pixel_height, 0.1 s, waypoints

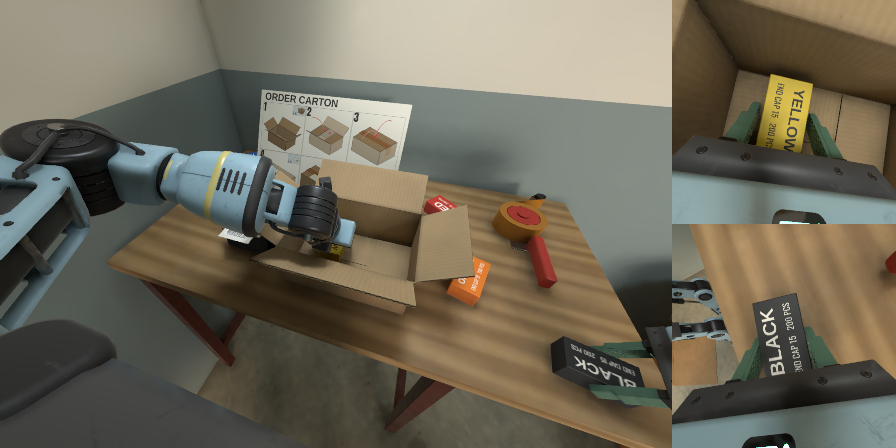R 426 444 118, -46 85 26, 49 0 87, 54. L -3 429 395, 16 85 51, 95 1 -31, 64. Base. Camera 466, 0 69 72, 100 0 0

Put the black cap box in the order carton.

R603364040500502500497 L334234053500501500500 B500500500
